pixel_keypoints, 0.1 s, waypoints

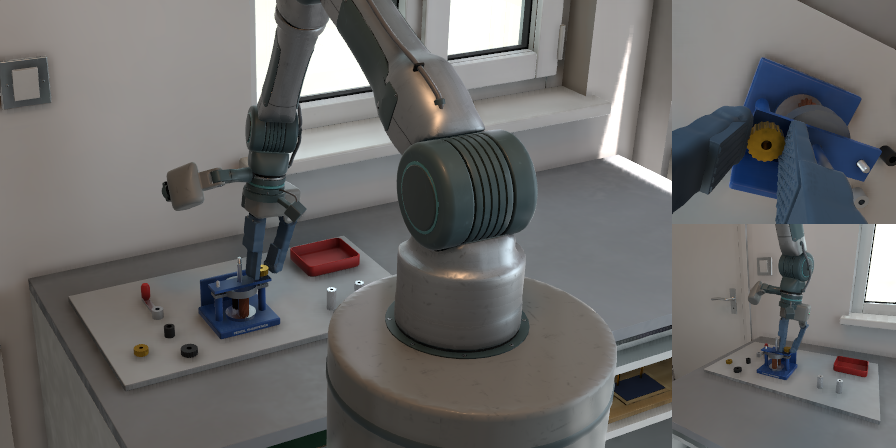R -136 77 1870, -13 93 35, -82 10 -56, 22. Base. Camera 977, 1 -90 -43

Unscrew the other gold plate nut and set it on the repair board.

R425467502426563500417571497 B500500500
